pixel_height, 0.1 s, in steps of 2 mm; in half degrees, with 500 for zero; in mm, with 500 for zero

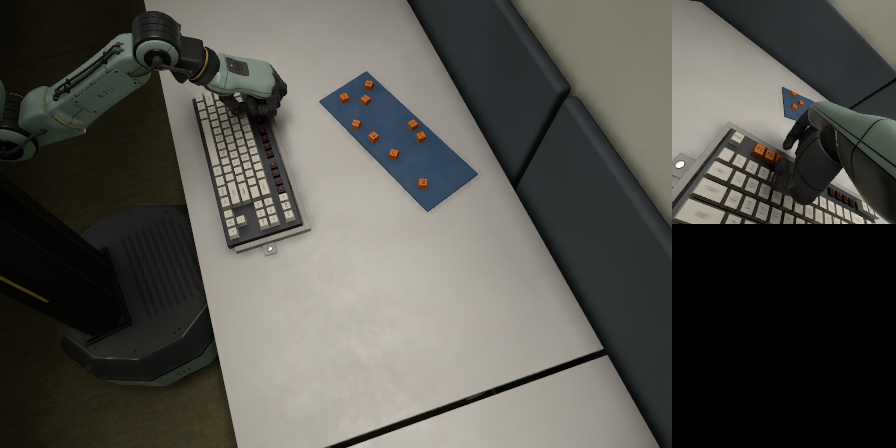R -198 783 645, 0 100 0, 98 0 22, 7, tips 22 37 129, 24 74 131, 8 52 84, -13 49 75. Camera 1620, -5 90 44, 100 5 0

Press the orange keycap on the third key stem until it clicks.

R261110416500500500498t500501500i500500500m500500504r500500503
